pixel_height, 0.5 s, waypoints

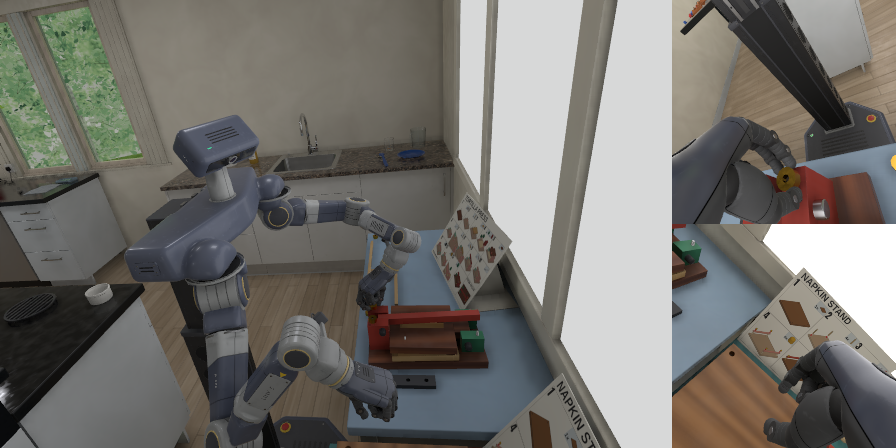R -6 645 493, 0 100 0, 100 0 4, 18, tips 15 24 125, 16 69 125, 7 44 74, -10 40 66, -22 39 59. L 20 745 946, 0 100 0, 97 0 23, 20, tips 16 -31 124, 24 -65 125, 6 -67 125, -10 -41 58, -22 -40 53. Base. Camera 887, -6 43 90, 99 13 0

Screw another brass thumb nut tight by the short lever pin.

R375409243500500500499t500499500i500500500m500500500r500500500l500500500 L372302141500399500499t500500500i500499500m500501500r500500500l500501501 B500500500
